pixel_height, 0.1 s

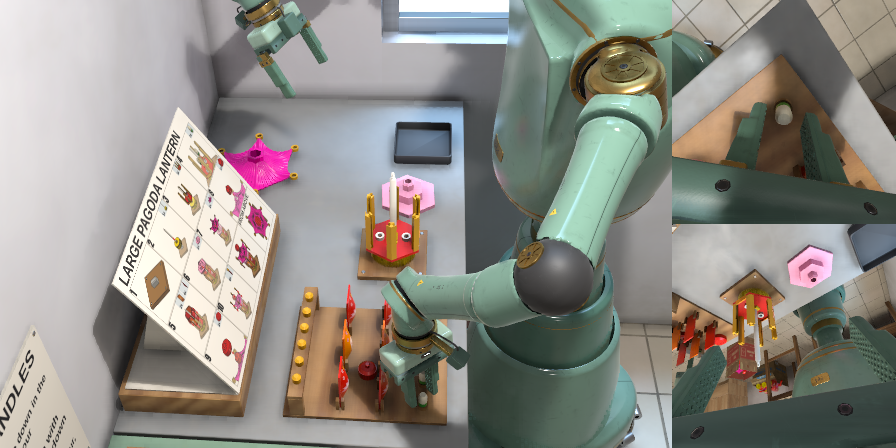R -105 924 1348, 47 85 -24, 48 -2 88, 110. L 78 1184 812, 8 99 -12, -83 0 -55, 32. Base. Camera 1220, -4 70 71, 100 5 0

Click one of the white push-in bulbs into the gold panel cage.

L420391036500500500468 B500500500
